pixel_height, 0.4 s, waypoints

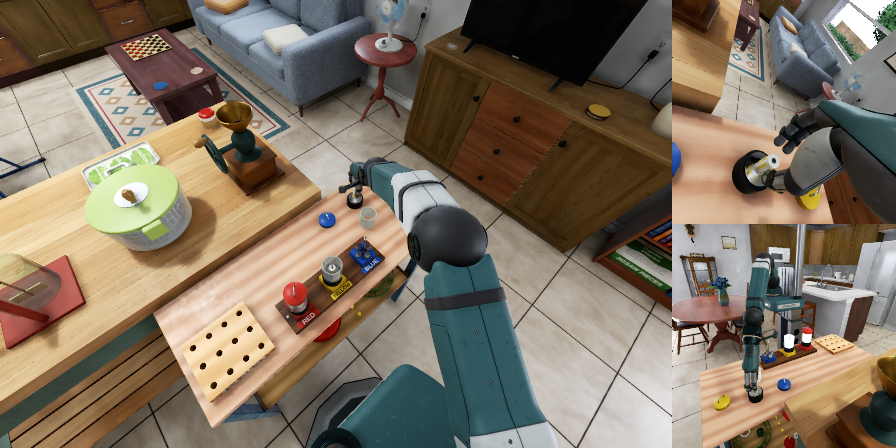R 67 727 611, -1 100 4, -16 -4 99, 34, tips 15 22 124, 24 71 125, 6 71 125. Base. Head 50 57. Camera 805, 0 84 54, 100 0 0

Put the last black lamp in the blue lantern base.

R355192056501500500501t500500500i500500500m500501500 B500500500
